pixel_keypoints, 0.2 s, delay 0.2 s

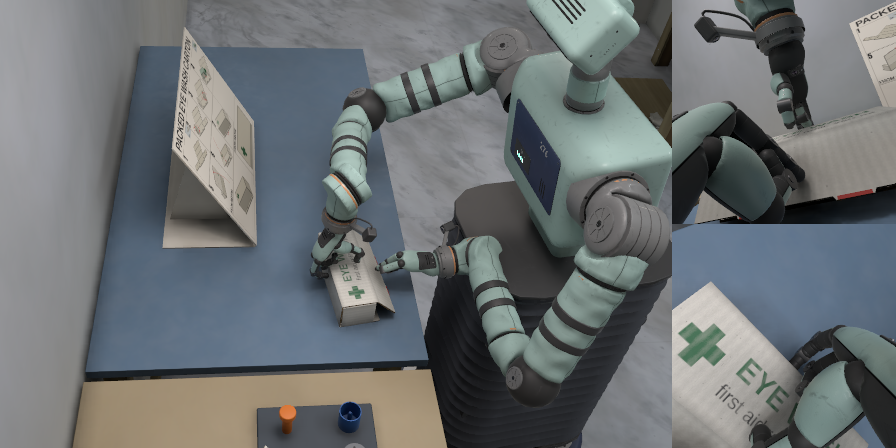R 12 88 1460, 42 55 72, -87 46 16, 37, tips 13 5 95, 13 73 96, 5 36 62. L 85 90 1487, -82 29 49, 54 13 83, 0, tips 17 -36 68, 15 -35 103, 5 -37 63. Base. Camera 1147, 7 -70 -71

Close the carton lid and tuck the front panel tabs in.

R478516501517557501495574501t500500500i500500500m500500501 L587543501537568499532567499t500499500i498492503m500501500 B500500500
